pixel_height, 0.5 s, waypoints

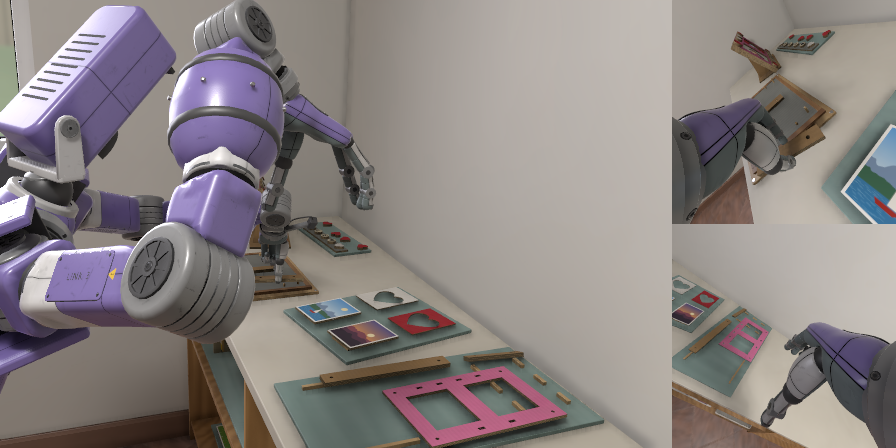R -18 214 818, 0 100 0, 94 0 35, 96, tips 15 -12 123, 21 106 124, 4 106 125, -13 107 122. L -118 584 1504, 0 100 -1, 17 -1 -98, 11, tips 15 -29 125, 15 -66 125, 6 -44 73, -10 -40 65. Base. Camera 661, 1 29 96, 100 -4 0

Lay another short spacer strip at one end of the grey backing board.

L268273054501480500498t500498499i500501500m500500501r500500501 B500500500
